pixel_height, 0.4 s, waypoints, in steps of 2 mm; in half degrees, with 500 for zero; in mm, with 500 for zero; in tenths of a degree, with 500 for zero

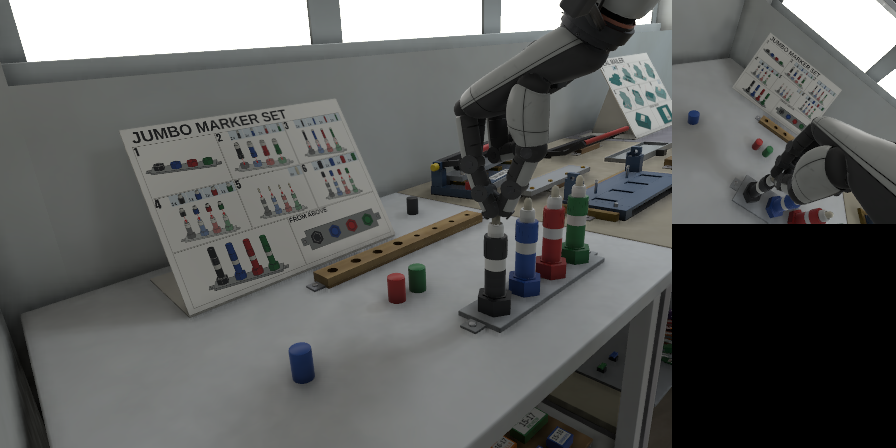R 179 167 523, -2 100 1, -62 -2 79, 0, tips 20 60 176, 33 70 177, 9 73 178, -14 58 87, -31 57 79. Base. Camera 1167, -3 32 95, 100 10 0

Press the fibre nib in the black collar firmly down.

R501197502499501497500t501504499i500500500m500498499r500500499l500500500 B500500500
